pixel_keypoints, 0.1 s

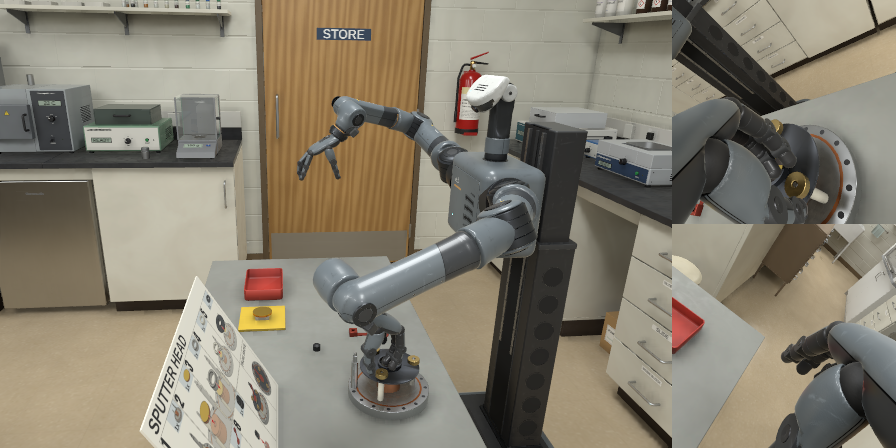R -54 -158 1657, -2 94 33, -99 1 -10, 96, tips 17 -13 122, 29 106 123, 6 107 125, -18 107 121. L 88 273 986, -5 94 34, -82 16 -56, 29, tips 16 -24 124, 26 -69 125, 6 -69 125, -13 -41 66. Base. Camera 681, 2 -95 -33

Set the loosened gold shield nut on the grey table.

R483372500 L548627502533709512554708491t500500500i500500500m500500500r500500500 B500500500
